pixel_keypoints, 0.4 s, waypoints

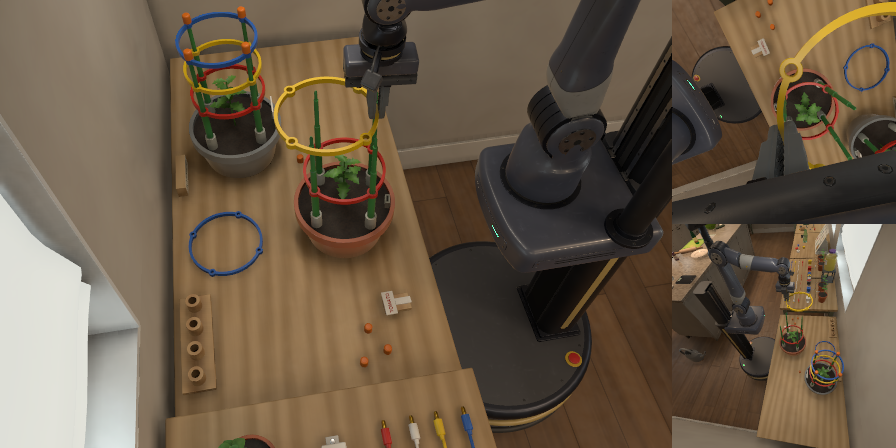R 68 -192 999, 0 57 82, -100 6 -4, 5. Base. Camera 1213, -1 -56 -83

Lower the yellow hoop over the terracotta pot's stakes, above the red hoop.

R559207558560292552548291554
